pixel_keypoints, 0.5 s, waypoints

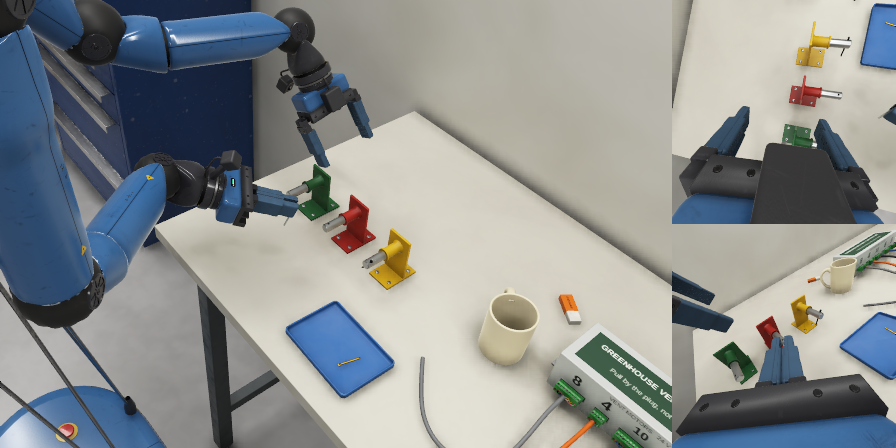R -80 -30 1137, 90 19 39, 12 76 -64, 5. L 15 -143 1218, 39 81 43, -76 55 -35, 94. Base. Camera 900, 7 -72 -69

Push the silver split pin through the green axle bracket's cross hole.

R371436521434412525438419527 L481293499483406499530359499 B500500500
